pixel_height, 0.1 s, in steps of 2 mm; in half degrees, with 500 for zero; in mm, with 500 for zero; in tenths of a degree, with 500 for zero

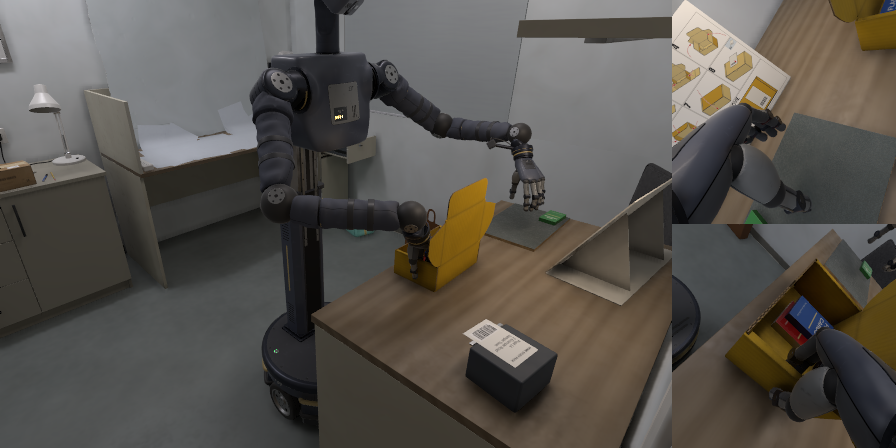R 215 590 931, -3 100 -6, 62 6 78, 4, tips 15 33 124, 21 52 125, 4 51 123, -12 48 122, -27 88 110. L 595 509 1228, -1 100 0, -10 0 99, 86, tips 15 4 125, 21 -97 126, 4 -97 126, -12 -98 122, -28 -98 106. Base. Camera 1442, 0 43 90, 100 1 0

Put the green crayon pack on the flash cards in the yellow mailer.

R416274422500500501496t499518494i499488495m500497499r500497499l500501500 L531200463500478500500t500500500i500501500m500500500r500500500l500500500 B500500500
